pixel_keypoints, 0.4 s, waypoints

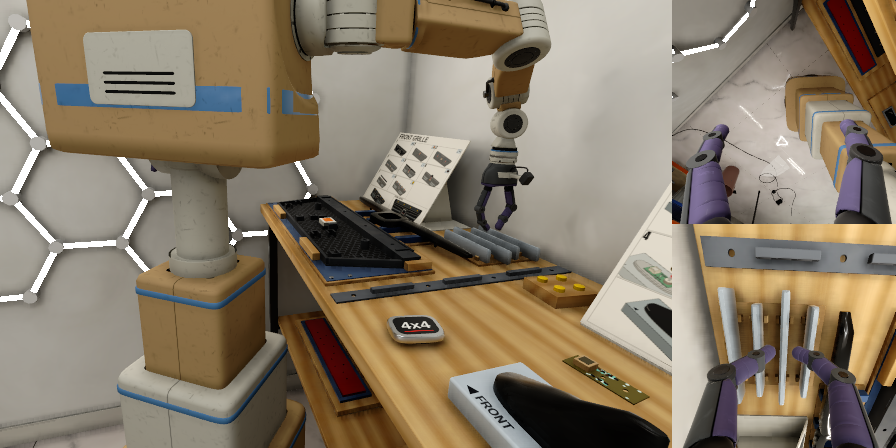R 377 1 935, -4 96 27, -94 5 -32, 19, tips 0 -18 146, 0 17 146. L -423 -147 1034, -4 96 27, 95 12 -28, 126, tips 0 75 146, 0 -74 147. Base. Camera 328, 3 -96 -27

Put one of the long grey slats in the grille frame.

R649445547650515546635516544t500500500i500500500 L338347500364419500319413500 B500500500
